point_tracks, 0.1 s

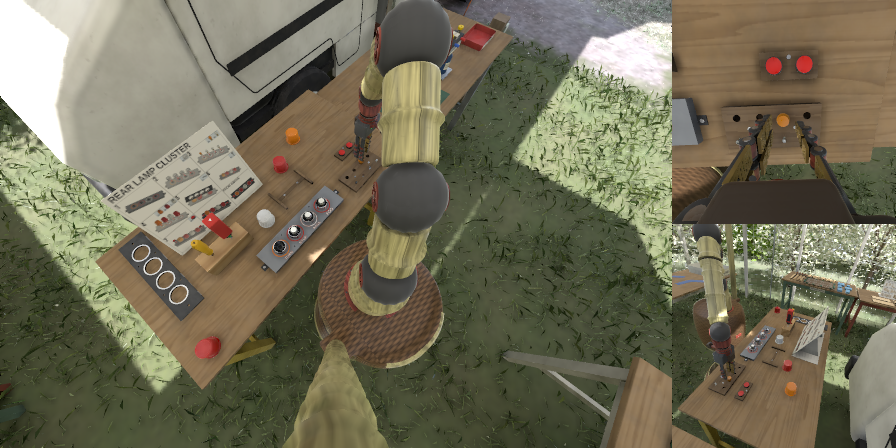R 113 -305 1004, 0 40 92, 64 -71 31, 37. Base. Camera 895, 0 -39 -92
0: (365.1, 129.1, 0.894)
1: (357.7, 154.9, 0.996)
2: (365.9, 146.6, 1.013)
base: (0.000, 0.000, 0.000)

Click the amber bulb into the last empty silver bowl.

0: (364.7, 129.8, 0.896)
1: (357.5, 155.3, 0.998)
2: (365.6, 146.9, 1.015)
